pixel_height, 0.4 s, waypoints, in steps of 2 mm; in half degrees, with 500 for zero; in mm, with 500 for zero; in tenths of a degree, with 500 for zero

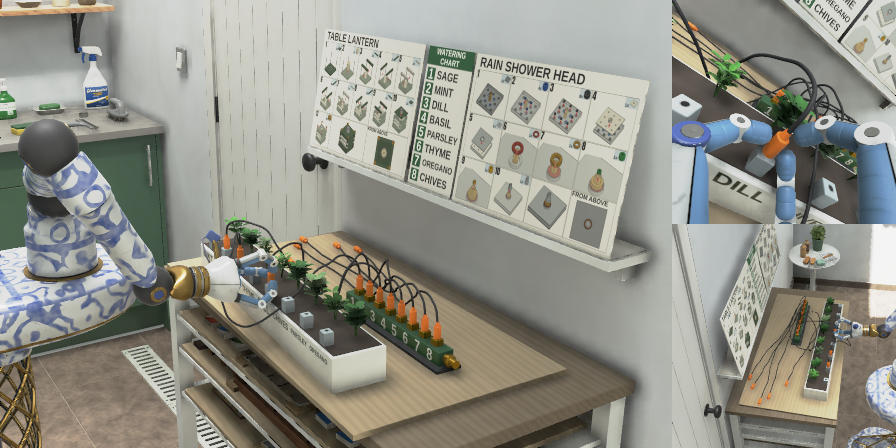R -125 644 1636, 86 12 49, 51 -11 -86, 22, tips 0 -21 132, 15 10 131, -14 11 131. Base. Camera 1623, 0 31 95, 100 0 0

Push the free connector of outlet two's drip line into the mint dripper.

R272272492500500500509t500497500i505502501m494501501 B500500500
